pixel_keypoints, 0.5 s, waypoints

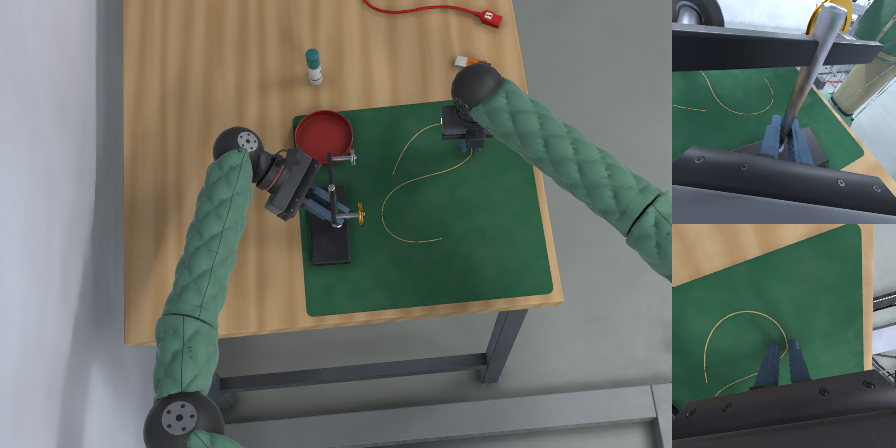R 248 -146 1829, 7 36 93, 100 -5 -5, 14. L 5 -17 1750, 83 51 24, -44 85 -30, 12. Camera 1688, -6 -36 -93

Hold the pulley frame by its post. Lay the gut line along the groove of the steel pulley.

R637340500624381501643388500 L445432500500492501505477499
